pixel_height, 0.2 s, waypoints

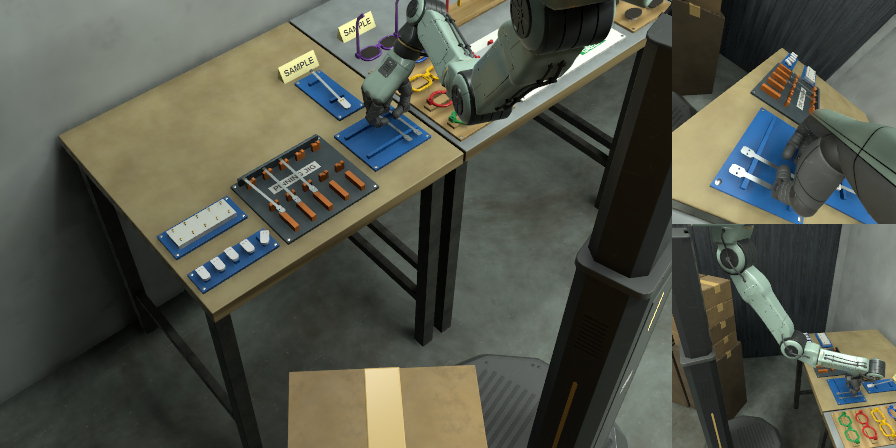R 66 1300 1451, 6 100 4, -84 7 -54, 2, tips 22 41 128, 24 73 131, 8 52 89, -13 48 80. Base. Camera 1324, -3 75 66, 100 5 0

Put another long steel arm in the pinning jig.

R389123013500500500499t500500500i500500500m500500500r500500500
